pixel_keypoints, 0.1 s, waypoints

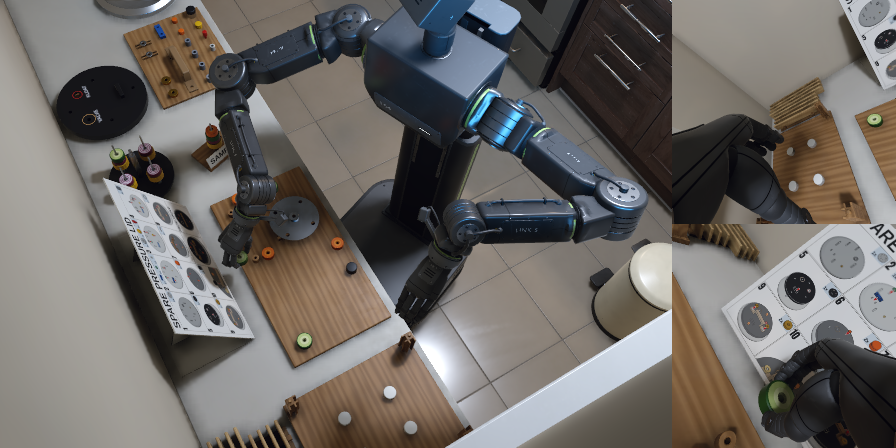R -232 80 1569, -2 47 88, -61 69 -39, 29, tips 13 20 104, 20 61 105, 5 62 105, -8 35 48, -18 35 43. L 158 139 1287, -2 47 88, 63 -68 37, 81, tips 13 10 103, 18 -89 104, 3 -90 105, -11 -90 102, -24 -88 86. Base. Camera 1515, 2 -47 -88

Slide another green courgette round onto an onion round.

R379476508391504506381519510t500511497i500495499m500494499r499501499l500499500 L585566500592575500562629500 B500500499
